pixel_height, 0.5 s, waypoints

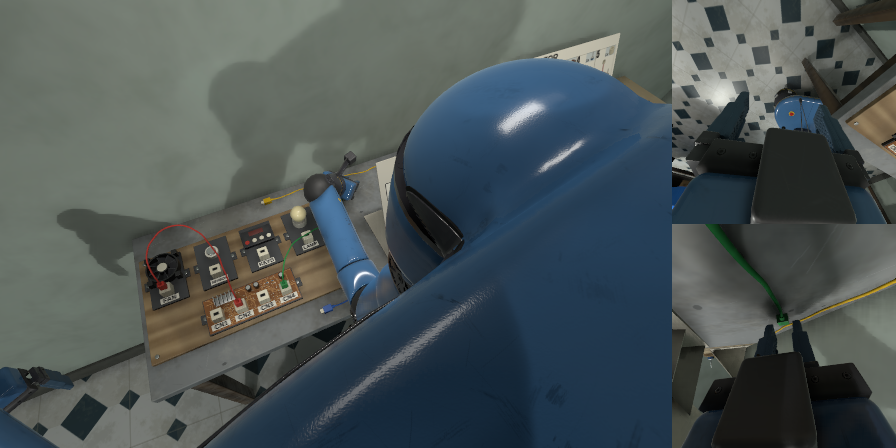R 44 767 634, 38 67 64, -86 1 50, 25. L -566 707 42, 0 100 0, 66 0 75, 94. Base. Head -49 58. Camera 798, 0 84 54, 100 0 0

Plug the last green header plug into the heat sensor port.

R350184017501501500500 L036405091 B500500500
